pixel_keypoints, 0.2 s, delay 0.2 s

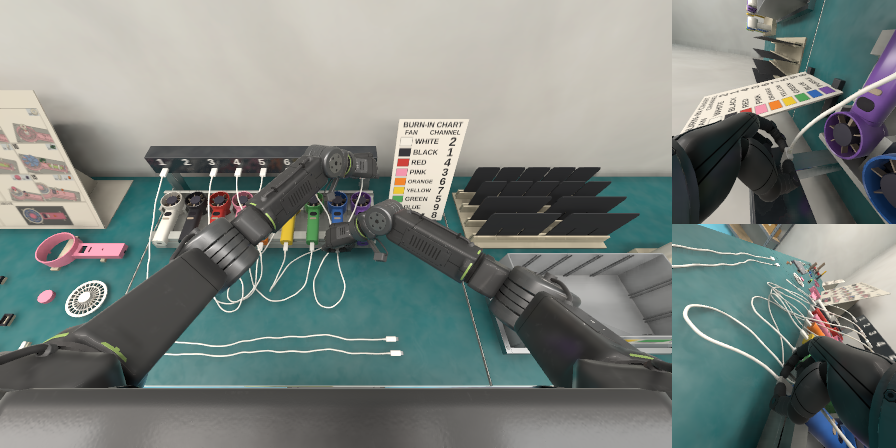R 2 72 732, -5 44 90, -100 -1 -5, 2, tips 15 28 91, 16 48 92, 6 38 52, -8 36 47, -18 35 43. L 75 -140 760, 3 -8 100, -100 2 3, 5, tips 15 -26 90, 18 -50 92, 6 -38 53, -9 -36 47, -18 -35 43. Base. Head 0 56. Camera 695, 0 -56 -83

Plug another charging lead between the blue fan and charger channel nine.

R502513497502540498497540498t502517491i502484489m500500500r500500500l500500500 L528416506522423505528424505t501484492i500515491m500500501r500500500l500500500 B500500500
